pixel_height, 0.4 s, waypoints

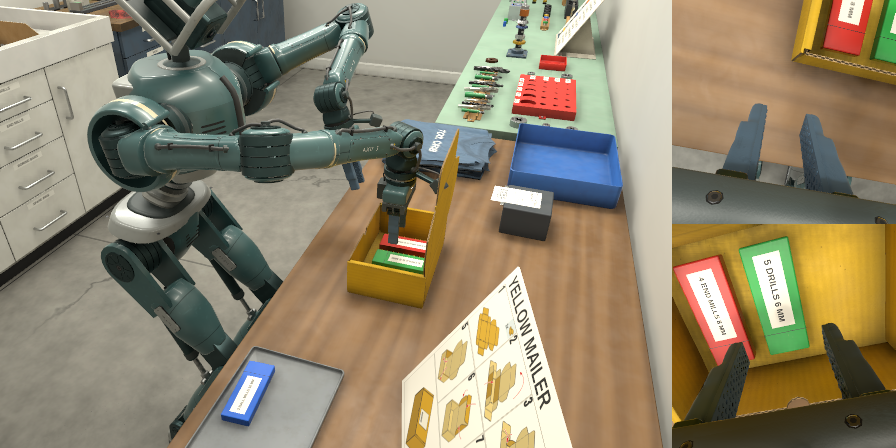R 131 648 980, 0 100 0, -32 0 -95, 59. L 49 622 1149, 30 95 -12, -34 -1 -94, 28. Base. Camera 746, 0 54 84, 100 0 0

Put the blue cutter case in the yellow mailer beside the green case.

R371235129501538501500 L356180123
